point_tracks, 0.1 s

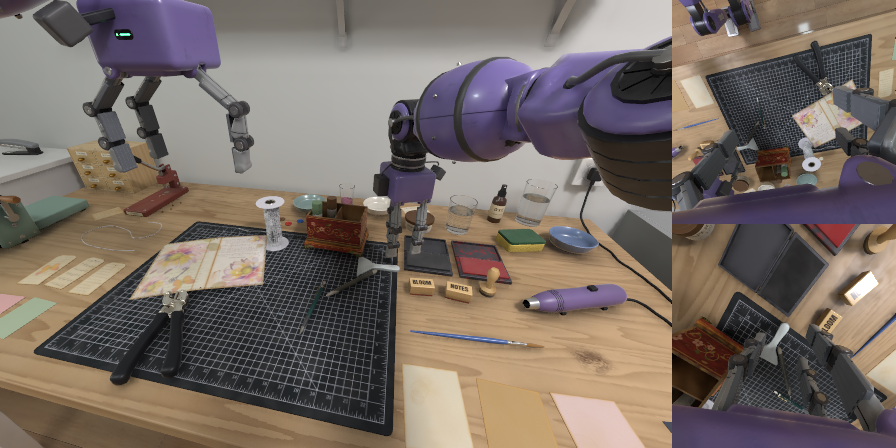R 136 32 616, 0 86 51, 21 50 -84, 54. L -180 -72 351, 0 86 51, -98 -11 18, 128. Camera 435, 0 -86 -51
0: (403.5, 187.1, 0.555)
1: (390.2, 228.9, 0.647)
2: (403.6, 247.0, 0.585)
10: (161.5, 54.4, 0.290)
11: (141.6, 161.9, 0.365)
12: (245.9, 170.0, 0.338)

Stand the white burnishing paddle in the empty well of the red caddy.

0: (403.2, 190.0, 0.558)
1: (391.0, 232.4, 0.645)
2: (402.0, 247.7, 0.594)
10: (161.6, 54.6, 0.290)
11: (141.7, 162.0, 0.365)
12: (245.9, 170.2, 0.338)
